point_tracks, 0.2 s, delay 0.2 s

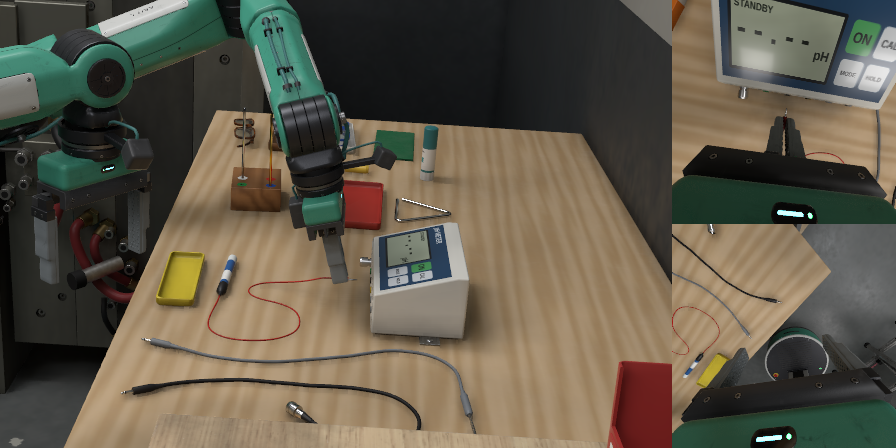R -263 34 1221, -6 93 37, -63 25 -73, 110. L 4 65 1511, 20 91 36, -3 37 -93, 5. Camera 659, 6 -93 -37
0: (91.8, 149.8, 1.176)
1: (139.1, 238.8, 1.269)
2: (44.9, 271.3, 1.173)
10: (320.1, 188.7, 1.468)
11: (337.7, 274.7, 1.499)
12: (338.2, 267.2, 1.522)

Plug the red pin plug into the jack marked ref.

0: (91.6, 149.8, 1.176)
1: (139.1, 238.7, 1.269)
2: (44.9, 271.4, 1.173)
10: (321.6, 188.9, 1.468)
11: (339.3, 274.1, 1.502)
12: (339.6, 268.0, 1.520)
